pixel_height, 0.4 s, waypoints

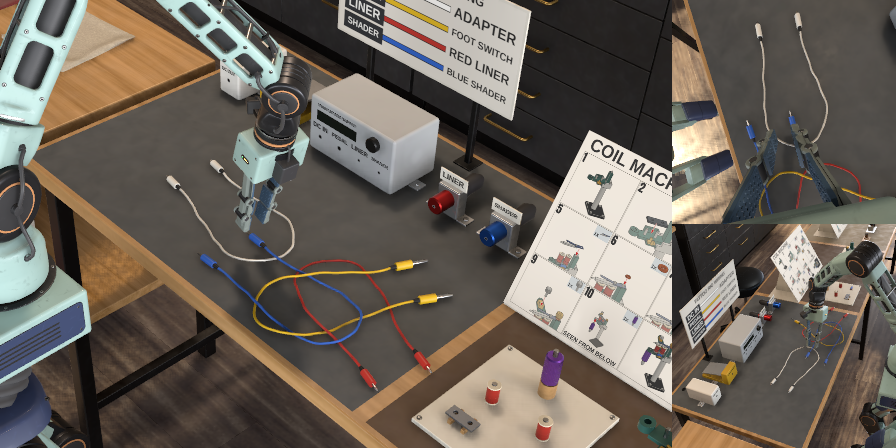R -82 1096 1401, -18 97 18, 77 2 64, 26. Base. Camera 1175, 3 62 78, 100 -5 0

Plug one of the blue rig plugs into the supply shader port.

R255214067501500499500 B500500500
